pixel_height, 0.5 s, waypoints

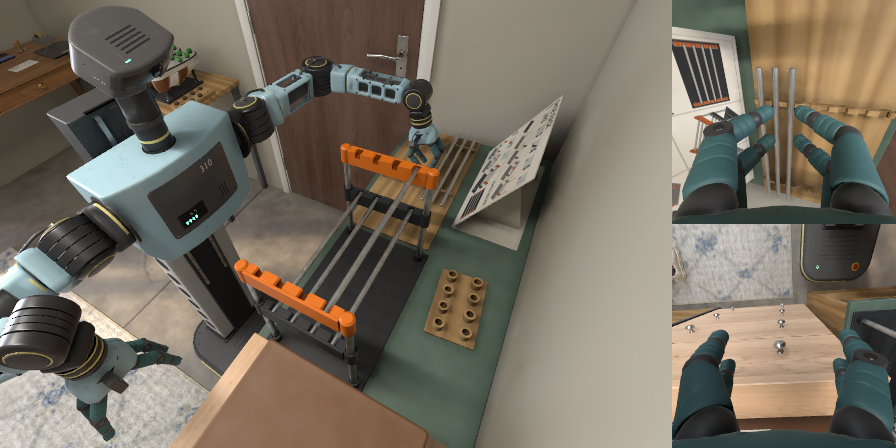R -375 580 168, 0 100 0, 55 0 83, 112, tips 19 -66 131, 19 66 131, -19 66 131, -19 -66 131. L 238 702 854, 22 97 -13, -83 26 49, 20, tips 19 18 131, 19 -18 131, -19 -18 132, -19 18 131. Base. Camera 835, -6 75 66, 100 7 0

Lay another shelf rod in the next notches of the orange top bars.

R135387255t500500500i500500500m500500500r500500500 L424174080500500500499t500500500i500500500r500500500 B500500500
